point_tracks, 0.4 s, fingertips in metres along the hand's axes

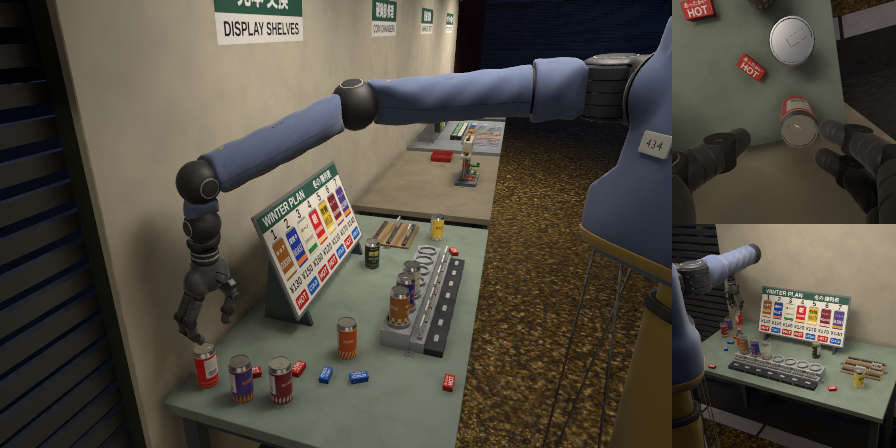R -294 238 1103, -5 90 44, -61 32 -72, 63, tips 0 -44 176, 15 42 178, -15 42 178. Base. Camera 797, -1 -92 -38
0: (206.3, 280.9, 1.051)
1: (223.8, 315.9, 1.133)
2: (195.4, 332.6, 1.073)
3 thumb: (0.000, -0.044, 0.176)
4 index: (0.015, 0.042, 0.178)
5 middle: (-0.015, 0.042, 0.178)
base: (0.000, 0.000, 0.000)

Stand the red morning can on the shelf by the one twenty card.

0: (195.0, 289.3, 1.053)
1: (214.1, 323.7, 1.134)
2: (182.8, 339.3, 1.079)
4 index: (0.015, 0.043, 0.178)
base: (0.000, 0.000, -0.001)
